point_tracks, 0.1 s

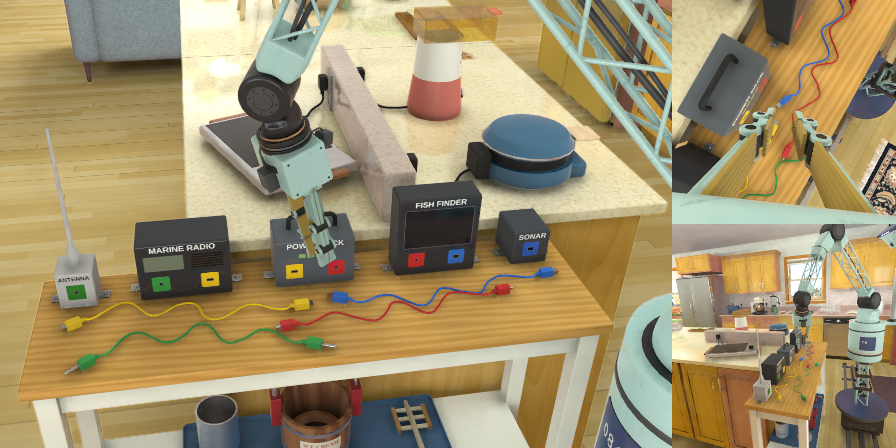R -32 43 1403, 21 76 61, 53 44 -73, 30. Base. Camera 916, 1 -85 -53
0: (302.2, 195.1, 1.330)
1: (311.0, 240.1, 1.422)
2: (324.9, 252.6, 1.385)
base: (0.000, 0.000, 0.000)

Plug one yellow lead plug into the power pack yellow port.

0: (281.8, 212.6, 1.349)
1: (295.2, 256.2, 1.439)
2: (303.0, 270.9, 1.399)
